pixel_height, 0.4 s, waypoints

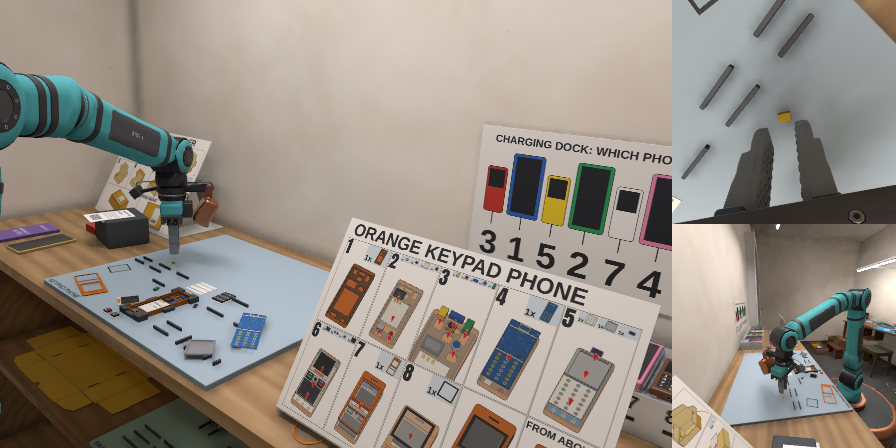R -367 443 1241, 1 100 0, -20 0 98, 19. Base. Camera 496, 1 28 96, 100 -5 0

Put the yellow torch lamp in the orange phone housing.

R174256027501500500500 B500500500
